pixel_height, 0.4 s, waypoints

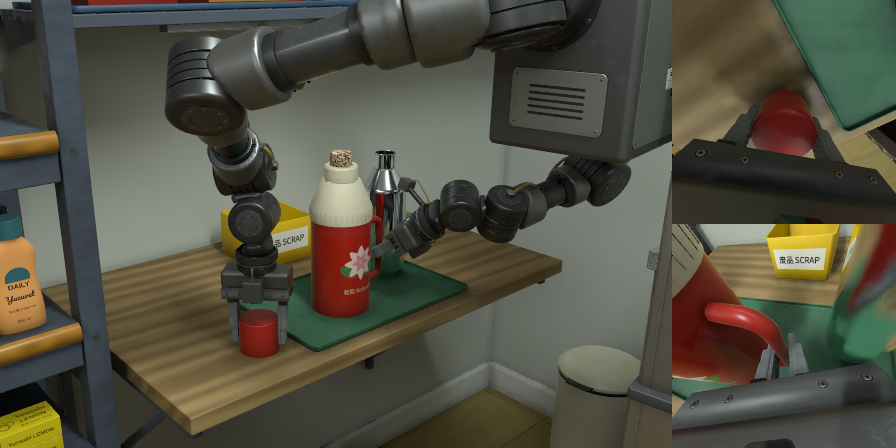R 70 506 1315, -75 58 33, 41 0 91, 13. L -128 562 1085, 0 100 0, 99 0 -11, 67. Base. Camera 588, 0 32 95, 100 0 0

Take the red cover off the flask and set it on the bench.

R370253082501500501487 L259334025500500500519 B500500500
